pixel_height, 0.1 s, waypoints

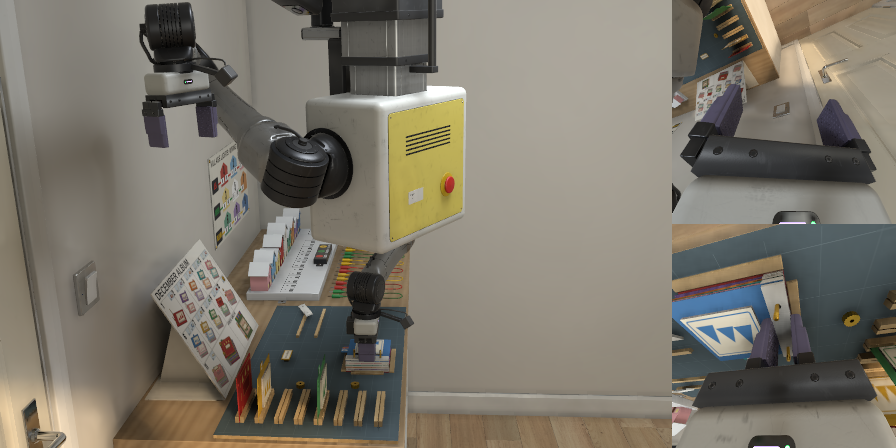R 49 802 1657, -1 100 0, -12 0 -99, 19. L -258 184 1221, 3 100 -1, -62 1 -78, 94. Base. Camera 855, -1 27 96, 100 3 0

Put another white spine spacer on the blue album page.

R366353053500499499510 L182134670 B500500500
